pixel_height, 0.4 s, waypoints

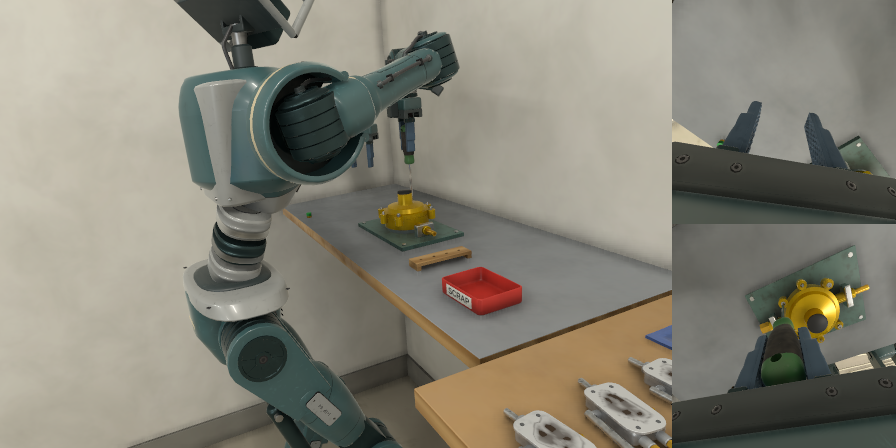R 168 170 1197, -1 100 -2, 20 -1 -98, 32. L 56 245 1455, 0 100 0, 84 0 -54, 50. Base. Camera 380, -3 29 96, 99 11 0

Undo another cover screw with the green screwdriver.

R407147206499393500468 L362163134 B500500500
